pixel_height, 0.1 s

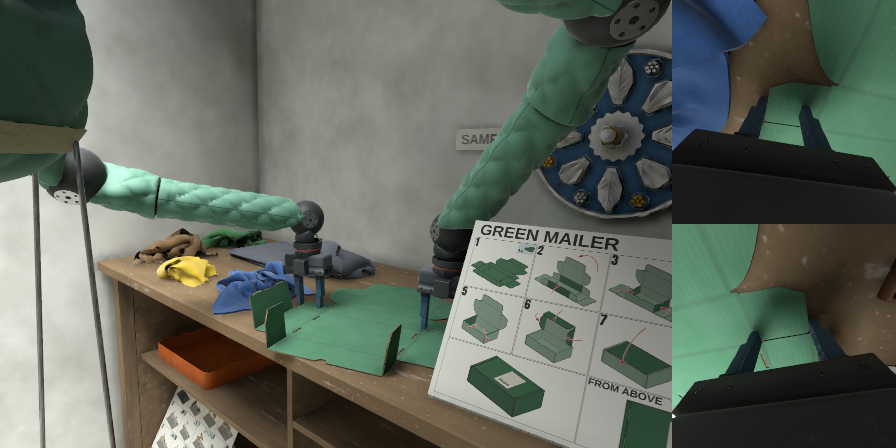R 228 364 936, -5 100 3, 89 6 -46, 67. L -62 365 1104, 5 100 -3, 89 -5 -46, 45. Base. Camera 379, 0 15 99, 100 -1 0

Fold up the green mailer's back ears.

R434327013500513501499 L313298011499513498499
